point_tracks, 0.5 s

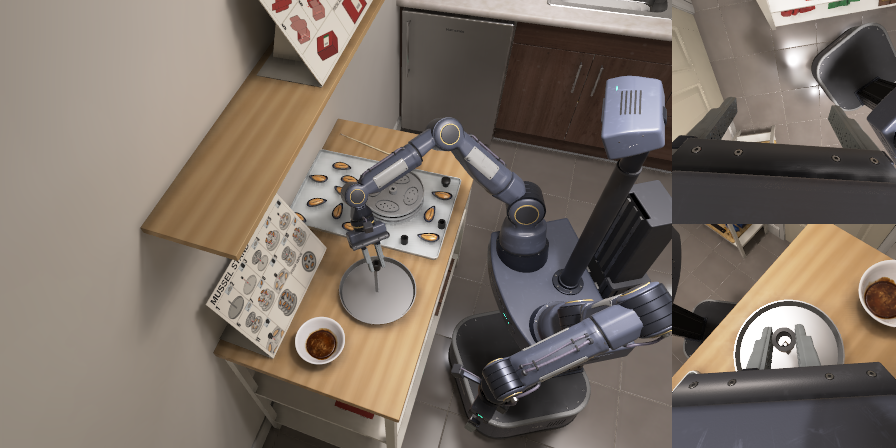R 120 121 1537, 31 92 25, -93 35 -14, 25. L 354 444 1274, 2 54 84, 57 -70 43, 110. Base. Camera 1503, -10 -58 -81
0: (363.7, 226.9, 1.506)
1: (382.5, 261.4, 1.540)
2: (368.6, 266.9, 1.534)
10: (491.3, 391.7, 1.173)
11: (491.8, 382.8, 1.302)
12: (467.8, 428.1, 1.245)
base: (0.000, 0.000, 0.000)

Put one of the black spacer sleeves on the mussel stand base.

0: (367.2, 236.0, 1.551)
1: (379.1, 272.2, 1.580)
2: (372.7, 274.0, 1.579)
10: (491.3, 391.4, 1.173)
11: (491.7, 382.7, 1.302)
12: (467.8, 427.9, 1.246)
